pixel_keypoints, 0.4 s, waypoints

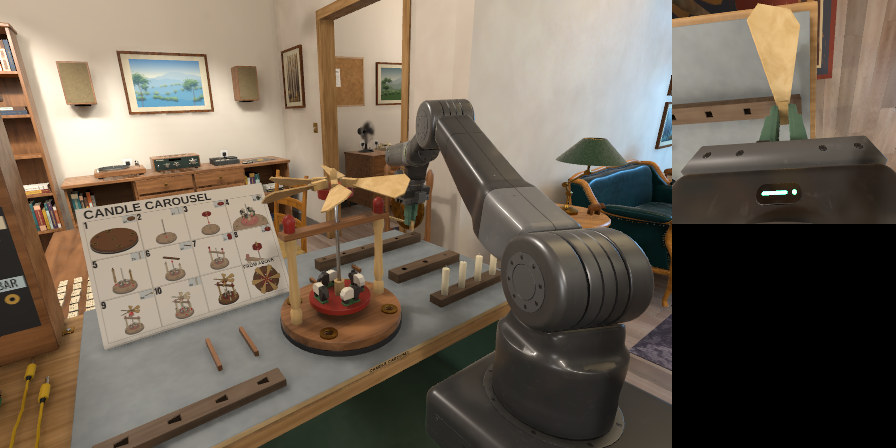R 252 -11 1217, -2 93 38, 85 -18 50, 12. Base. Camera 1319, -4 -95 -31

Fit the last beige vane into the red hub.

R566410371560469383567469374 B500500500
